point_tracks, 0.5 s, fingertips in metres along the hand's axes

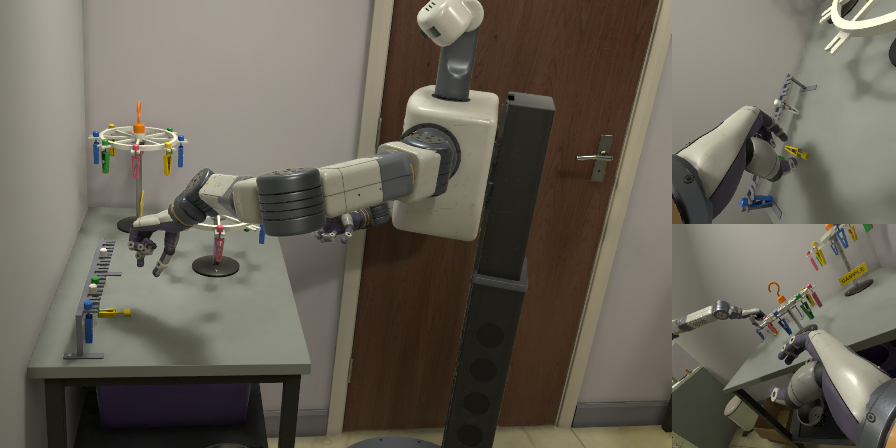R -10 30 1799, -9 53 -84, -96 -27 -7, 44, tips 15 17 124, 24 76 125, 7 76 126, -10 40 66, -21 39 60. L -376 83 1465, -31 93 20, 82 37 -44, 17, tips 15 -24 125, 15 -69 125, 6 -44 75, -10 -40 66, -22 -39 60. Base. Camera 748, 10 -93 -36
0: (335.3, 209.9, 1.900)
1: (343.4, 238.4, 1.801)
2: (318.7, 231.5, 1.797)
3 thumb: (0.015, 0.017, 0.124)
4 index: (0.024, 0.076, 0.125)
5 middle: (0.007, 0.076, 0.126)
6 ring: (-0.010, 0.040, 0.066)
7 little: (-0.021, 0.039, 0.060)
10: (163.8, 208.5, 1.440)
11: (154.7, 267.9, 1.457)
12: (141.7, 260.6, 1.473)
13 thumb: (0.015, -0.024, 0.125)
14 index: (0.015, -0.069, 0.125)
15 middle: (0.006, -0.044, 0.075)
16 ring: (-0.010, -0.040, 0.066)
17 little: (-0.022, -0.039, 0.060)
base: (0.000, 0.000, 0.000)

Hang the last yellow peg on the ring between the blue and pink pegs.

0: (335.2, 209.9, 1.900)
1: (343.3, 238.4, 1.801)
2: (318.7, 231.6, 1.797)
4 index: (0.023, 0.076, 0.125)
5 middle: (0.007, 0.077, 0.125)
10: (174.3, 228.2, 1.456)
11: (147.2, 282.6, 1.456)
12: (139.7, 273.3, 1.481)
14 index: (0.015, -0.069, 0.126)
